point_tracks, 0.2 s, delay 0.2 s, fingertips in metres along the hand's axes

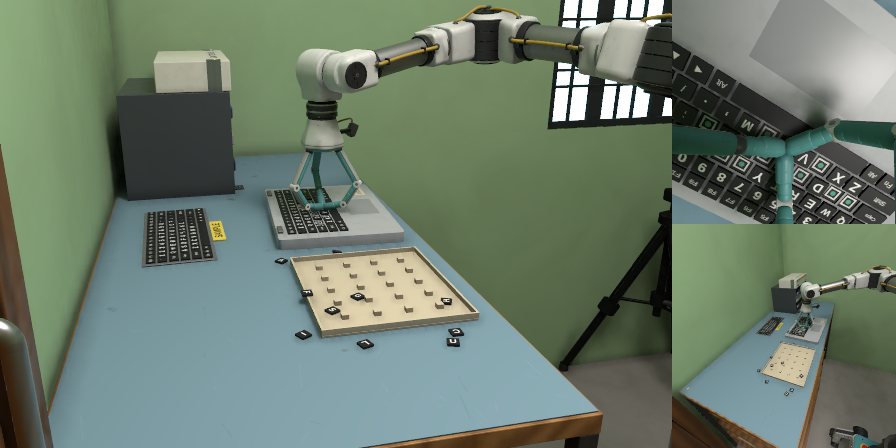R -26 -10 1298, 0 95 32, 22 32 -92, 0, tips 0 -5 167, 5 4 168, -6 4 168. Base. Camera 415, 0 -95 -33
0: (321.4, 159.3, 1.259)
1: (320.9, 216.3, 1.307)
2: (322.9, 219.4, 1.289)
3 thumb: (0.000, -0.005, 0.167)
4 index: (0.005, 0.004, 0.168)
5 middle: (-0.006, 0.004, 0.168)
base: (0.000, 0.000, 0.000)

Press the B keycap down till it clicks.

0: (322.4, 166.3, 1.265)
1: (322.1, 222.7, 1.313)
2: (324.2, 225.9, 1.295)
3 thumb: (0.000, -0.002, 0.165)
4 index: (0.000, 0.000, 0.164)
5 middle: (-0.001, 0.001, 0.164)
